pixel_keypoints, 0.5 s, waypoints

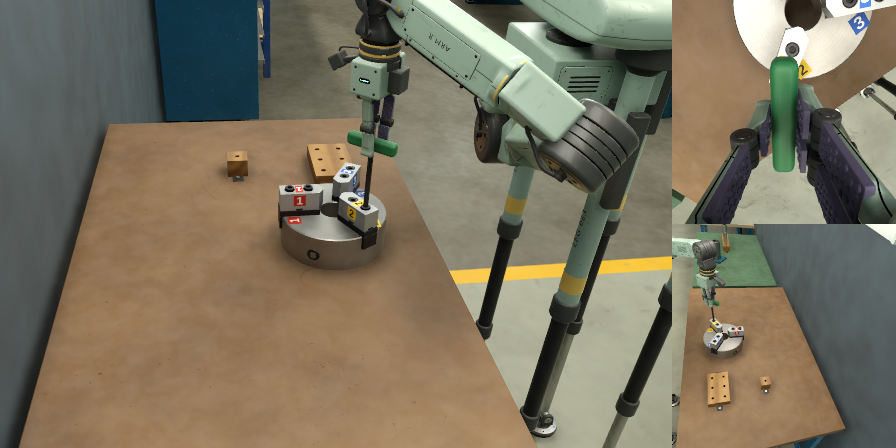R 59 -134 1073, -5 83 55, 52 -45 73, 17. Base. Camera 1544, 5 -83 -55

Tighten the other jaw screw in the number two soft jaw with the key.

R540276500527378513540380486 B500500500
